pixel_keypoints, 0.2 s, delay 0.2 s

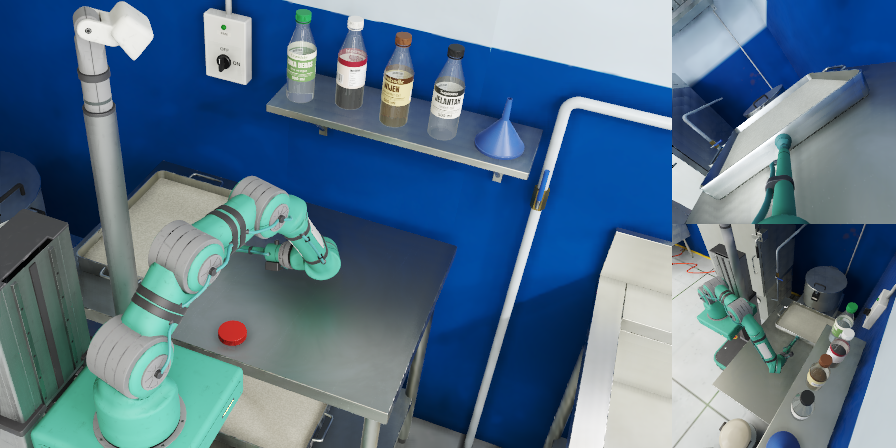R -316 54 2012, -92 -9 39, 40 -14 90, 0. Camera 1365, 6 -77 -64

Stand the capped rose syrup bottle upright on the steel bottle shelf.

R431541494388536495392534495
